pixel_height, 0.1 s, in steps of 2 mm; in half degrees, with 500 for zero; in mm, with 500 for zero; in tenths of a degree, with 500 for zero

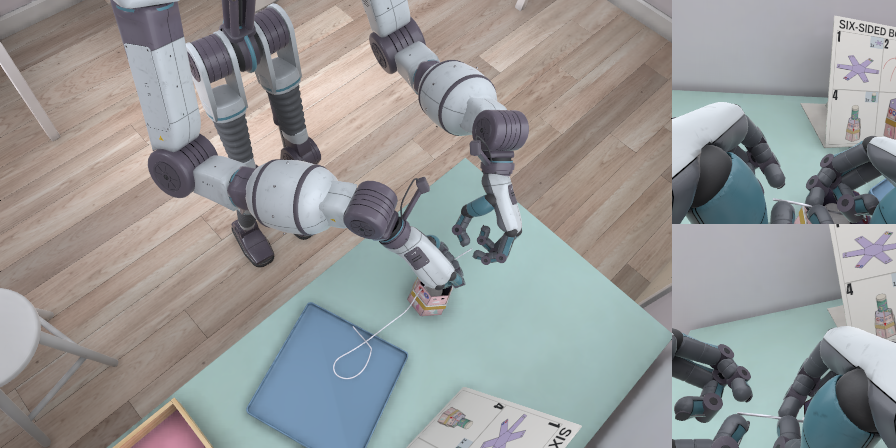R 301 1026 461, 58 75 32, 40 9 -91, 0, tips 24 50 133, 28 64 135, 9 54 84. L 332 1005 480, -50 75 -43, -69 -5 72, 6, tips 24 -39 133, 27 -77 136, 9 -55 92. Base. Camera 1932, 5 88 47, 100 -6 0

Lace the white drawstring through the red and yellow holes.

R451263453500500500501t501506497i501494497m500500496 L470248465500500500499t500500500i500500500m500500500 B500500500
